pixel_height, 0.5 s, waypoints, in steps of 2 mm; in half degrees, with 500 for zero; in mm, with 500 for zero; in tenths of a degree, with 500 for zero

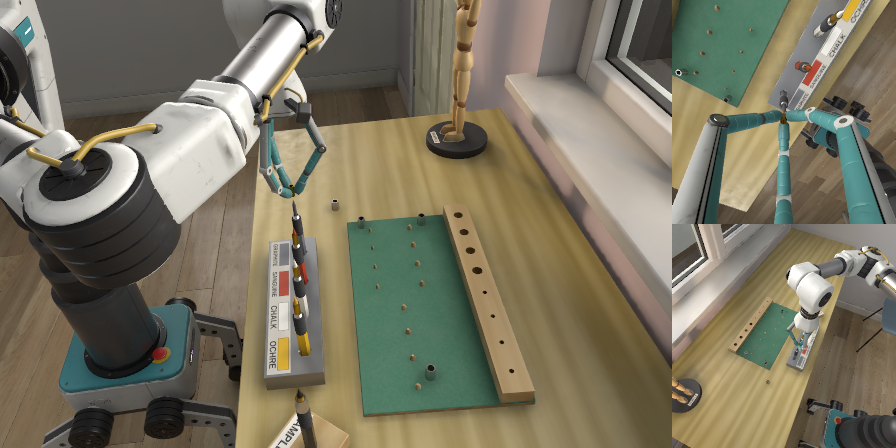R -112 496 674, 0 100 0, -100 0 -5, 5, tips 0 -9 199, 7 5 199, -8 4 199. Base. Camera 1411, -5 65 76, 100 8 0

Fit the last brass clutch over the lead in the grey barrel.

R292202444500500500495t500507498i493495497m507496497 B500500500
